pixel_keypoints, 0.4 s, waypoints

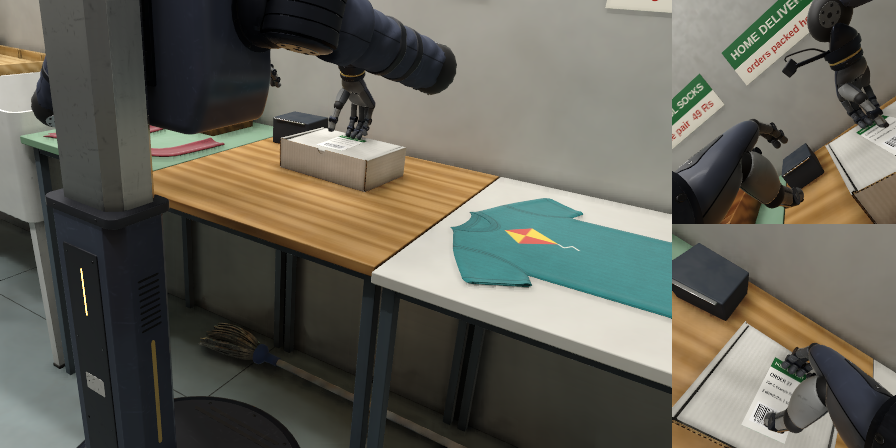R 15 -233 1442, -33 93 17, 54 4 84, 69, tips 15 4 124, 21 89 125, 4 87 125, -13 90 121, -27 88 110. L -173 -315 1430, 34 53 78, -50 81 -33, 70, tips 15 -5 125, 24 -89 125, 7 -89 125, -10 -40 66, -22 -39 60. Base. Camera 445, 6 -92 -39

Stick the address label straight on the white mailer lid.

R522279495495343491515355496t500500500i500501500m500505502r500500500l499504499 L406252500t500500500i500500500m500500500r500500499l500500500 B500500500
